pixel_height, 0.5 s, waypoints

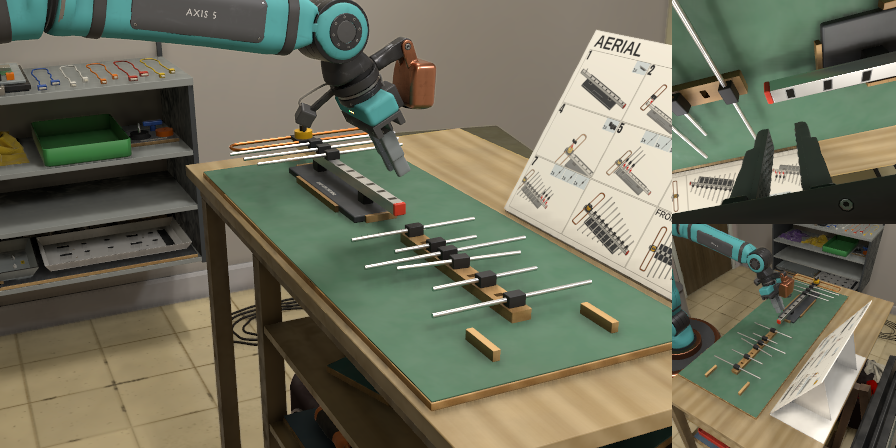R 77 385 1285, 40 90 17, -39 0 92, 21. Base. Camera 502, -1 35 94, 100 3 0

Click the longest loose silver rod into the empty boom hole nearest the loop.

R443199104499500500500 B500500500
